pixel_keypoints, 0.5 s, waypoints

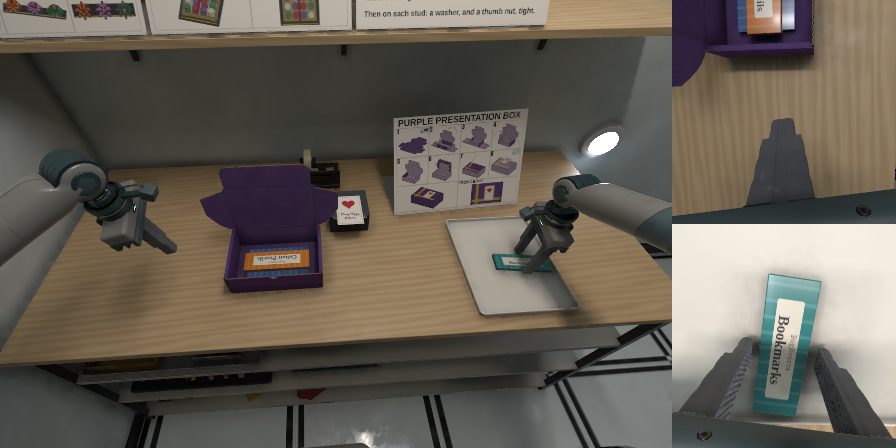R 528 98 899, 0 65 76, 6 -76 65, 64. L -381 54 733, 14 51 85, 21 82 -53, 0. Base. Camera 1576, 0 -65 -76

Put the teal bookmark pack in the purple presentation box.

R705514509689572508680535508 L298493500333539500334528500 B500500500
